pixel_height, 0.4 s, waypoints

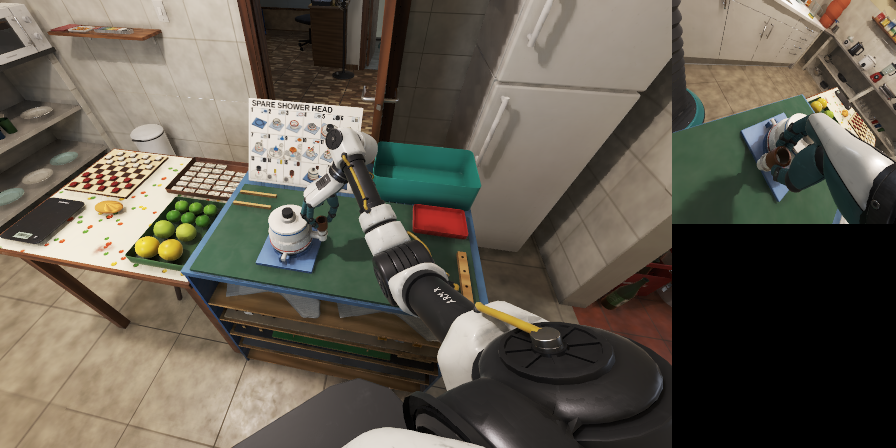R -40 557 527, 0 100 0, -94 0 -33, 25, tips 15 26 124, 24 66 126, 7 66 125, -10 43 56, -22 42 51. Base. Camera 701, 0 74 68, 100 0 0

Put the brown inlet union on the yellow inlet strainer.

R321220142500501500485t501510498i499494499m500495498r500500500l501499501 B500500500
